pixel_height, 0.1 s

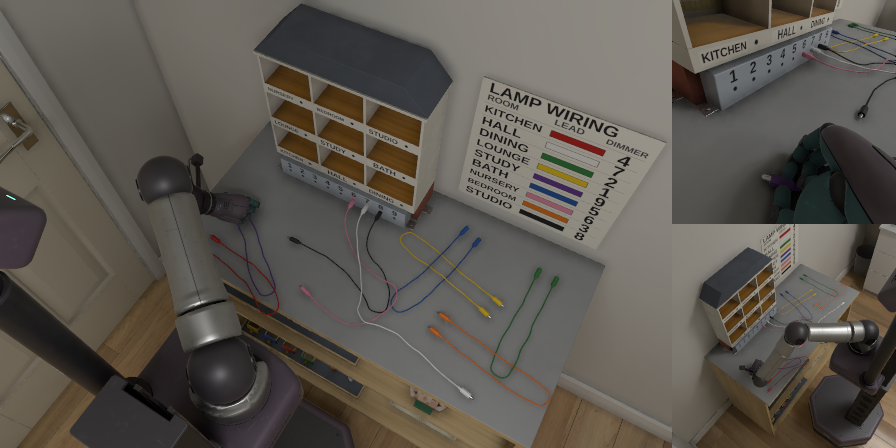R -312 1330 891, 10 87 49, 98 0 -21, 0, tips 18 36 106, 19 57 106, 7 44 71, -10 40 63, -21 39 56. Base. Camera 1327, -4 85 52, 100 5 0

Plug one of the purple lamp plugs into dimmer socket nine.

R244203000500500500500t501513493i503487493m500500498r500500498l500500498 B500500500
